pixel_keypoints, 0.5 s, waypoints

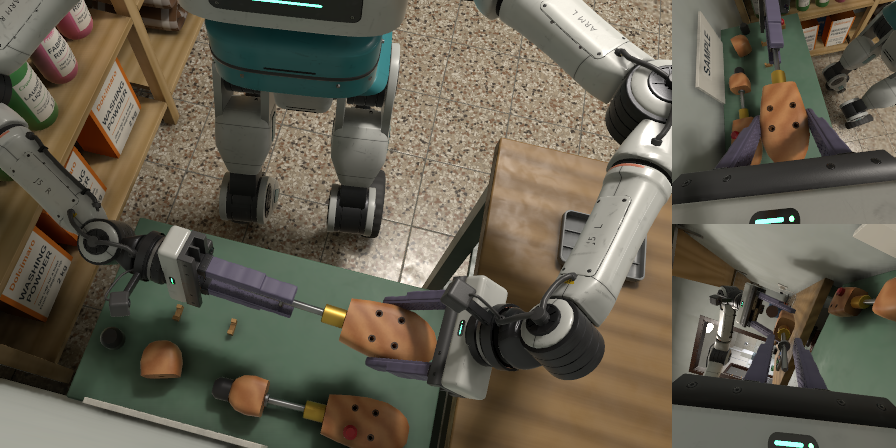R -67 102 777, 95 30 -7, -11 55 83, 32. L 67 144 767, -58 13 80, 30 -88 36, 73. Base. Camera 907, 4 -37 -93

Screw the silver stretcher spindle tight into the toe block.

R312539474404573493384616532 L609650554553609543537693549 B500500500
